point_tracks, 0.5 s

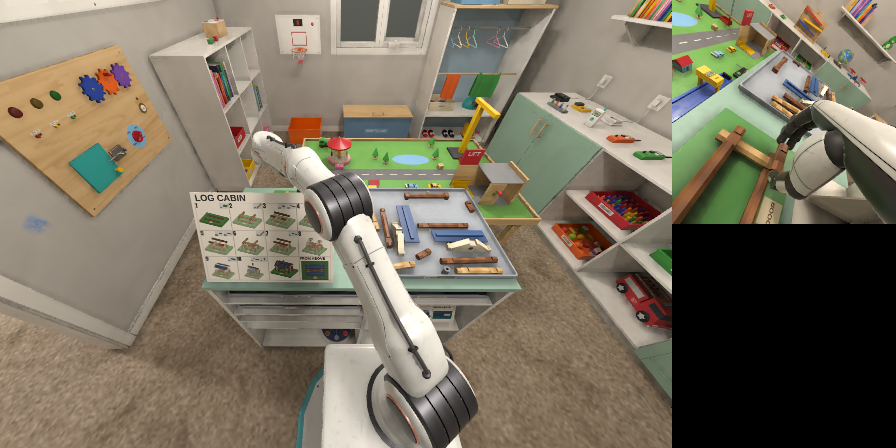R -73 -74 885, 1 67 75, 100 1 -3, 52, tips 21 30 176, 34 103 178, 9 103 177, -14 60 80, -31 60 73. Base. Head 0 48. Camera 692, 0 -67 -74
0: (313.9, 179.8, 0.796)
1: (307.4, 204.3, 0.886)
2: (325.5, 204.5, 0.884)
3: (0.021, 0.030, 0.176)
4: (0.034, 0.103, 0.178)
5: (0.009, 0.103, 0.177)
6: (-0.014, 0.060, 0.080)
7: (-0.031, 0.060, 0.073)
base: (0.000, 0.000, 0.000)
head: (0.001, 0.837)

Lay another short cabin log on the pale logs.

0: (312.8, 180.8, 0.800)
1: (308.0, 205.0, 0.890)
2: (322.3, 205.2, 0.889)
3: (0.022, 0.039, 0.175)
4: (0.033, 0.099, 0.177)
5: (0.009, 0.099, 0.177)
6: (-0.015, 0.060, 0.079)
7: (-0.030, 0.060, 0.073)
head: (-0.001, 0.836)
